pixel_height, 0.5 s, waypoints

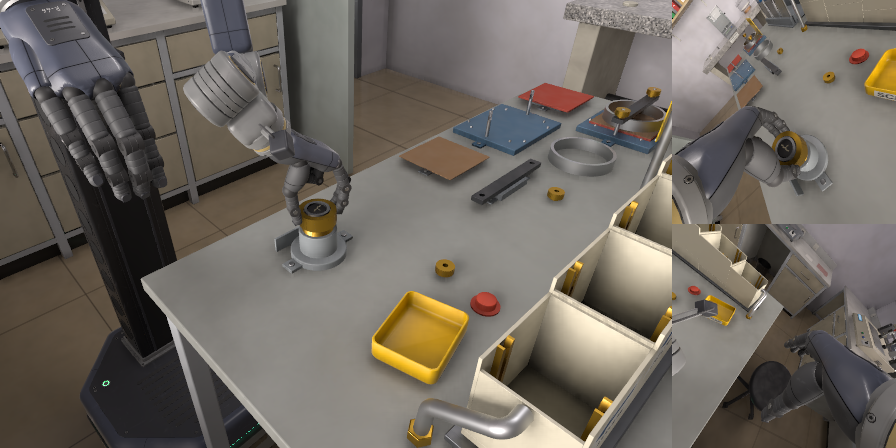R -207 221 418, 0 100 0, 70 0 -71, 96, tips 15 -12 123, 21 106 124, 4 106 125, -13 107 122, -28 104 102. L -34 422 618, 0 100 0, -86 0 -51, 51, tips 16 -14 125, 24 -79 126, 6 -79 125, -10 -43 56, -22 -42 51. Base. Camera 506, -1 59 81, 100 1 0

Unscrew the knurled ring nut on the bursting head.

R121154284500500500500 L316209082500500500512t501507500i500493500m500494500r501500501l501501501 B500500500
